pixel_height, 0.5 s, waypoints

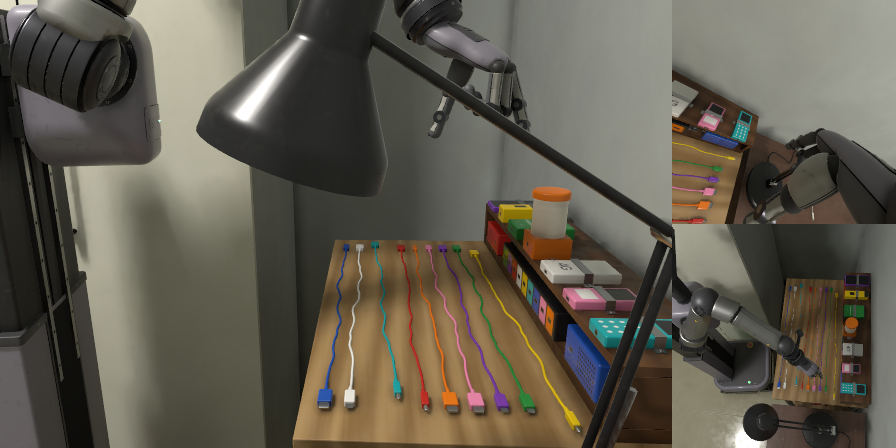R 151 70 594, 0 100 0, 83 0 -56, 61, tips 13 -11 103, 13 89 104, 6 36 63, -9 34 55. Base. Camera 392, 0 28 96, 100 1 0

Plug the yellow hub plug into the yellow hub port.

R479131322500500500501t500500500i501500500m500500500r500500500 B490490528
